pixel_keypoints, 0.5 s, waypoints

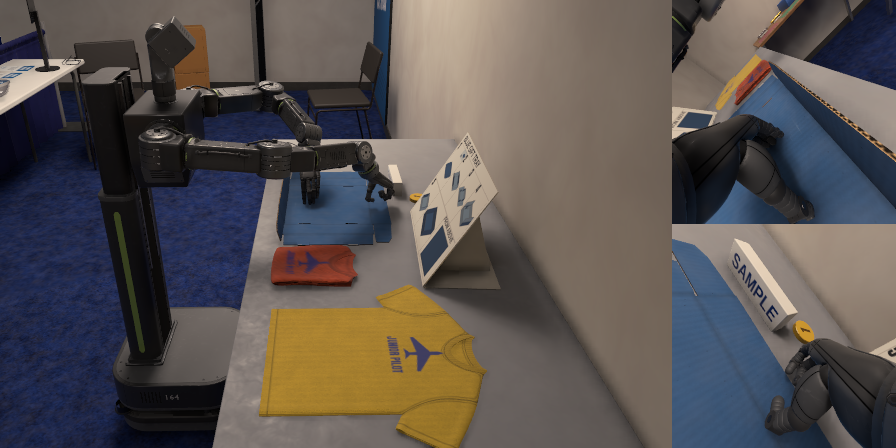R 136 -69 1849, -7 90 43, 93 -10 36, 19, tips 13 17 90, 14 61 91, 5 37 63, -8 34 56, -18 33 50. L -97 -93 1898, 1 90 44, -4 -44 90, 81, tips 12 9 102, 18 -89 104, 0 -89 105, -11 -90 102, -24 -88 86. Base. Camera 808, 1 -89 -46

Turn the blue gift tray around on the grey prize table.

R547414501536468500549466502t500500500i499500500m500500500r500500500l500499500 L470411504471453502470470508t501498501m499509503r500500500 B500500500
